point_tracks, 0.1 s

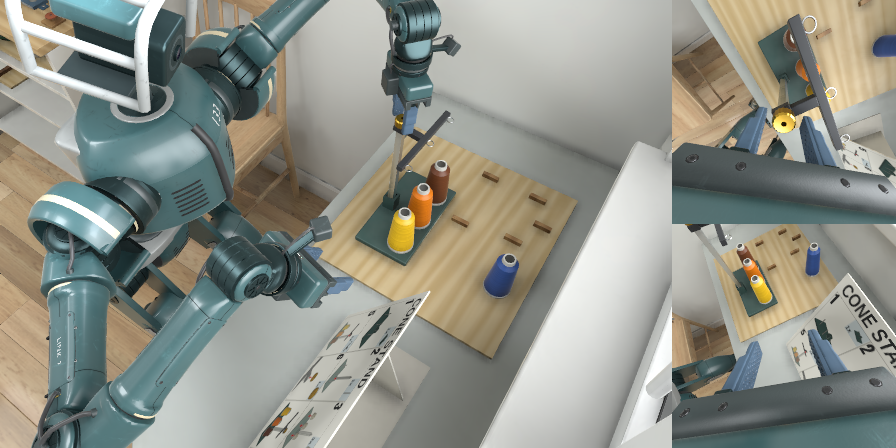R -10 68 820, 50 7 86, 66 61 -43, 60. L 127 -200 1025, 0 58 81, 27 78 -56, 43. Base. Camera 1770, -1 -58 -81
0: (281.9, 267.7, 0.716)
1: (311.2, 251.1, 0.837)
2: (345.8, 284.9, 0.803)
10: (409.1, 65.7, 0.927)
11: (407.5, 128.9, 1.007)
12: (396.4, 106.5, 1.042)
base: (0.000, 0.000, 0.000)

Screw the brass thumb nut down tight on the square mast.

0: (282.1, 267.8, 0.716)
1: (311.3, 251.2, 0.837)
2: (345.9, 285.0, 0.803)
10: (409.5, 65.5, 0.927)
11: (414.4, 126.0, 1.011)
12: (390.2, 108.9, 1.038)
